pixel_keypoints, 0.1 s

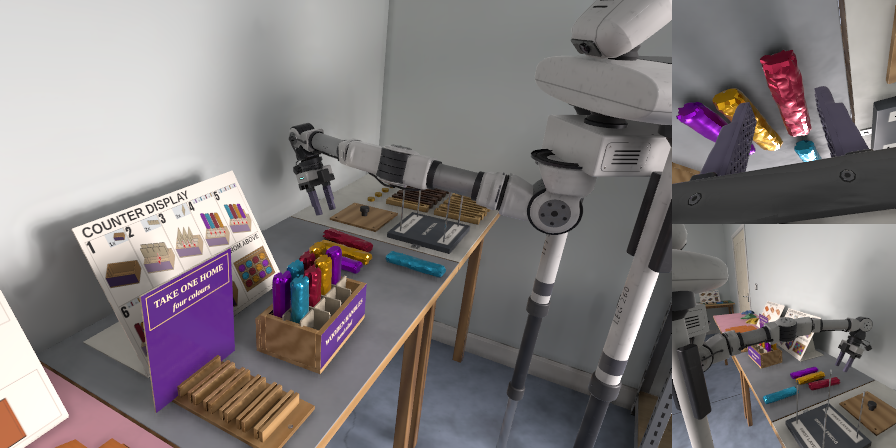R -32 -46 1443, 29 95 13, 62 -29 73, 51. Base. Camera 633, 3 -91 -40

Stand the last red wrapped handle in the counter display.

R477430504483491501498482502 B500500500
